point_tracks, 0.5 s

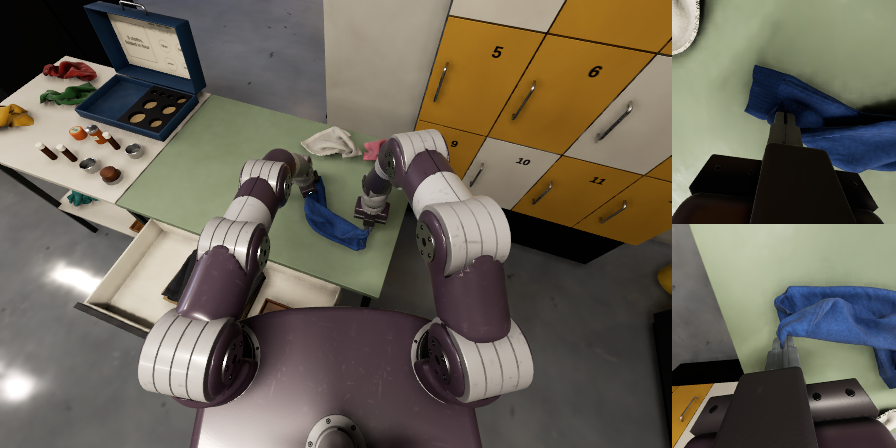R 105 8 964, 0 49 87, -97 -23 13, 3. L -97 -121 1071, 3 20 98, 35 91 -20, 3. Base. Head 0 60. Camera 1025, 0 -50 -87
0: (371.7, 205.0, 0.859)
1: (371.3, 226.2, 0.962)
2: (364.2, 224.5, 0.965)
10: (303.0, 177.2, 0.954)
11: (308.8, 191.9, 1.069)
12: (306.6, 186.1, 1.073)
base: (0.000, 0.000, 0.000)
head: (-0.002, 1.048)

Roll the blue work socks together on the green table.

0: (373.6, 212.8, 0.869)
1: (372.6, 232.9, 0.972)
2: (366.5, 231.5, 0.975)
10: (311.1, 176.4, 0.951)
11: (315.9, 191.2, 1.066)
12: (313.7, 185.4, 1.071)
